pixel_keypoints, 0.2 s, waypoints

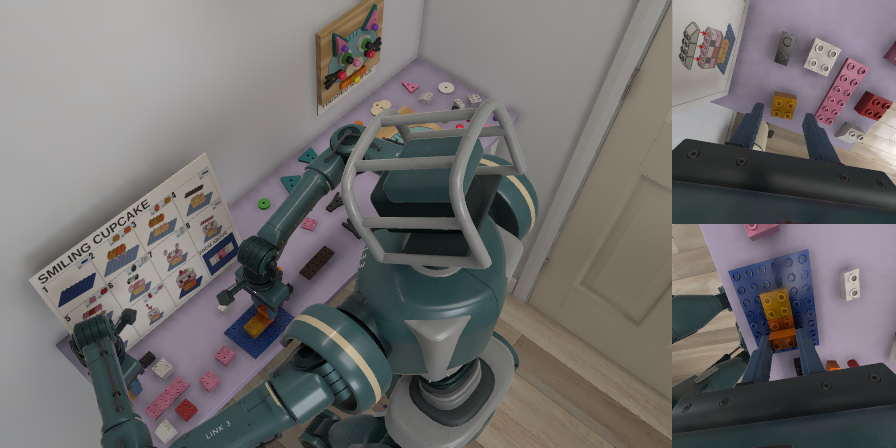R -153 183 1443, -1 59 81, -77 -52 37, 30. L -425 320 1340, 0 60 80, 85 42 -31, 50. Base. Camera 1322, 0 -59 -81

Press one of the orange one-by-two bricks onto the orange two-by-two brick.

R425579499433626503426618495 L273696500 B500500500
